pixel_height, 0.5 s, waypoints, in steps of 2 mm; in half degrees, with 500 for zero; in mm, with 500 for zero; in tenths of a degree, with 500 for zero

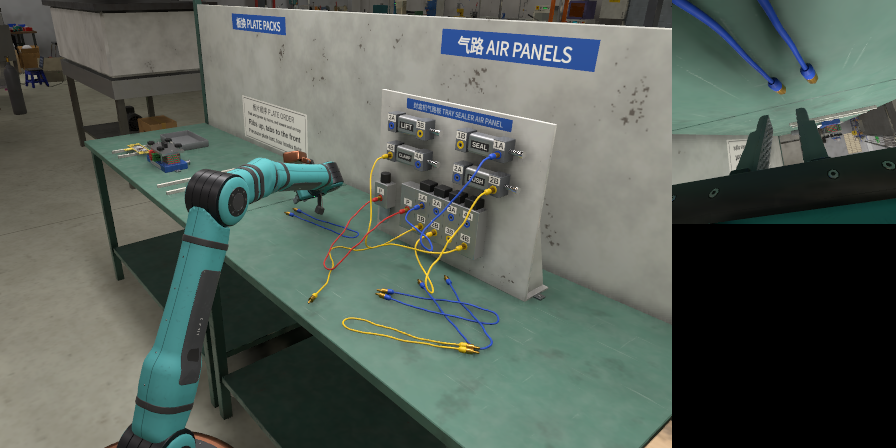R -127 687 1745, -46 60 65, -82 0 -57, 28. Base. Camera 1597, 0 41 91, 100 0 0

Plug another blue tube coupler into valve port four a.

R298206437500478500500 B500500500
